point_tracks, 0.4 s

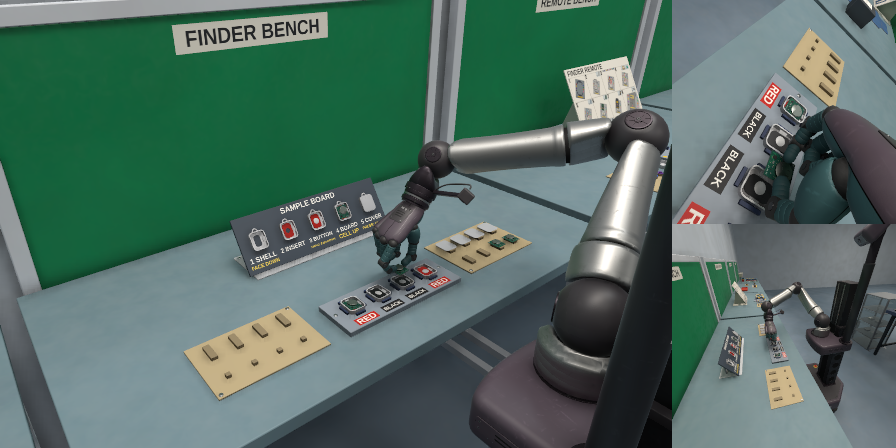R 127 94 1074, 2 89 46, -78 30 -55, 7, tips 18 31 106, 18 62 108, 7 44 66, -10 41 59, -22 40 54. Base. Camera 625, -1 -89 -46
0: (399.4, 216.3, 1.019)
1: (401.7, 266.5, 1.081)
2: (392.3, 271.1, 1.066)
3: (0.018, 0.031, 0.106)
4: (0.018, 0.062, 0.108)
5: (0.007, 0.044, 0.066)
6: (-0.010, 0.041, 0.059)
7: (-0.022, 0.040, 0.054)
base: (0.000, 0.000, 0.000)

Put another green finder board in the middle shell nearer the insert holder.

0: (378.2, 232.0, 0.998)
1: (380.1, 283.0, 1.059)
2: (372.8, 286.5, 1.048)
3: (0.018, 0.034, 0.105)
4: (0.019, 0.059, 0.106)
5: (0.007, 0.045, 0.066)
7: (-0.021, 0.040, 0.054)
